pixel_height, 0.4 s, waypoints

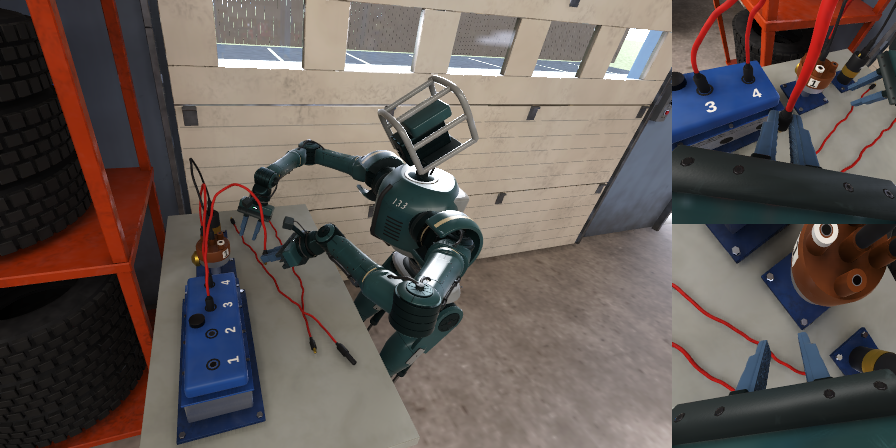R -245 715 1007, -27 93 -26, -96 -24 14, 34. L -138 619 775, -80 53 27, 32 1 95, 14. Base. Camera 839, 4 54 84, 100 -8 0

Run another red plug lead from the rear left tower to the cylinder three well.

R245216102545476495500 L243237207500497500486 B500500500
